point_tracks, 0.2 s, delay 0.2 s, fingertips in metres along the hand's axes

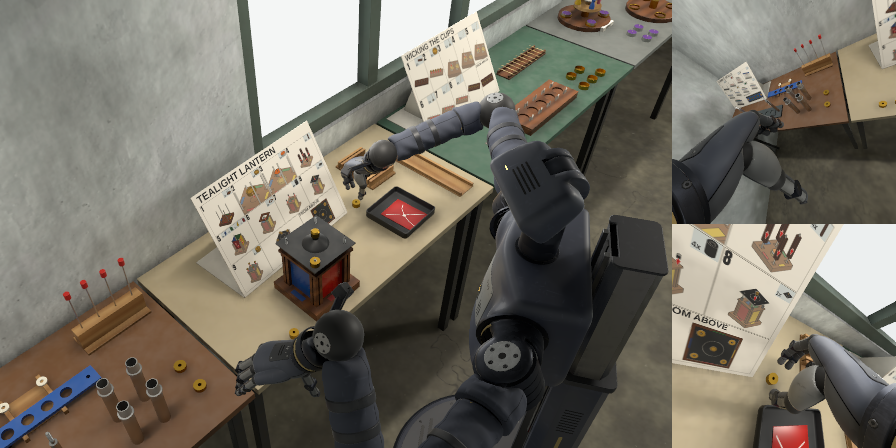R 56 -98 1817, 1 72 70, -51 -60 62, 40, tips 15 19 124, 24 74 125, 7 74 125, -10 40 66, -22 39 60. L -93 270 1065, 0 71 70, 97 18 -18, 96, tips 15 12 123, 21 -106 124, 4 -106 125, -13 -107 122, -28 -104 102. Base. Camera 1287, 0 -71 -70
0: (355.2, 156.4, 1.733)
1: (360.1, 195.0, 1.798)
2: (349.0, 183.4, 1.835)
3 thumb: (0.015, 0.019, 0.124)
4 index: (0.024, 0.074, 0.125)
5 middle: (0.007, 0.074, 0.125)
6 ring: (-0.010, 0.040, 0.066)
7 little: (-0.022, 0.039, 0.060)
10: (275.2, 340.9, 0.981)
11: (313.0, 389.9, 1.054)
12: (247.8, 374.5, 1.076)
13 thumb: (0.015, 0.012, 0.123)
14 index: (0.021, -0.106, 0.124)
15 middle: (0.004, -0.106, 0.125)
16 ring: (-0.013, -0.107, 0.122)
17 little: (-0.028, -0.104, 0.102)
base: (0.000, 0.000, 0.000)

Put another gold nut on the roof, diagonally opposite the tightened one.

0: (357.0, 162.6, 1.776)
1: (361.8, 200.0, 1.843)
2: (350.1, 188.7, 1.878)
3 thumb: (0.016, 0.019, 0.124)
4 index: (0.024, 0.073, 0.125)
6 ring: (-0.010, 0.041, 0.066)
7 little: (-0.021, 0.039, 0.059)
10: (275.0, 341.2, 0.981)
11: (312.8, 390.2, 1.054)
12: (247.7, 374.8, 1.075)
